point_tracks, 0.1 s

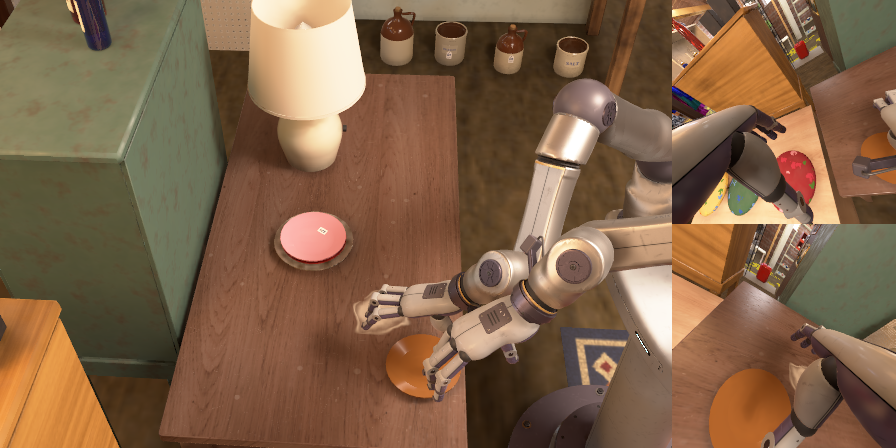R 146 211 1455, -4 70 72, -94 -27 21, 106, tips 17 -41 115, 32 144 115, 6 146 115, -21 146 111. L 200 209 1177, 2 69 72, 97 -20 16, 106, tips 17 12 136, 28 -115 137, 5 -116 138, -18 -116 134. Camera 1286, -3 -69 -72
0: (422.9, 297.3, 1.369)
1: (448.7, 349.4, 1.442)
2: (382.3, 328.8, 1.468)
3: (0.017, -0.041, 0.115)
4: (0.032, 0.144, 0.115)
5: (0.006, 0.146, 0.115)
6: (-0.021, 0.146, 0.111)
10: (479.6, 315.3, 1.090)
11: (510.8, 355.3, 1.187)
12: (430.4, 374.7, 1.167)
13: (0.017, 0.012, 0.136)
14: (0.028, -0.115, 0.137)
15: (0.005, -0.116, 0.138)
16: (-0.018, -0.116, 0.134)

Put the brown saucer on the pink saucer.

0: (428.5, 316.2, 1.382)
1: (454.0, 366.8, 1.455)
2: (388.0, 346.3, 1.481)
3: (0.016, -0.041, 0.115)
5: (0.005, 0.146, 0.115)
10: (479.6, 315.3, 1.090)
11: (510.7, 355.2, 1.187)
12: (430.4, 374.7, 1.167)
